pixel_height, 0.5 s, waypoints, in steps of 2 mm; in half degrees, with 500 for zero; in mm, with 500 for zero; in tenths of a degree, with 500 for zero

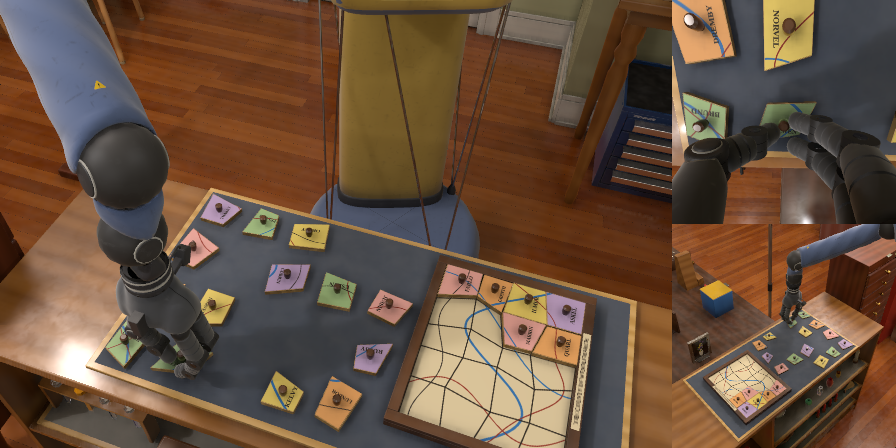R -228 807 483, 1 100 0, 93 -1 -36, 8, tips 0 -16 177, 15 14 179, -15 15 178. Base. Camera 1646, 0 74 68, 100 0 0

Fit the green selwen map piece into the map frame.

R176354419500499501492t500506498i500494497m500496498 B500500500
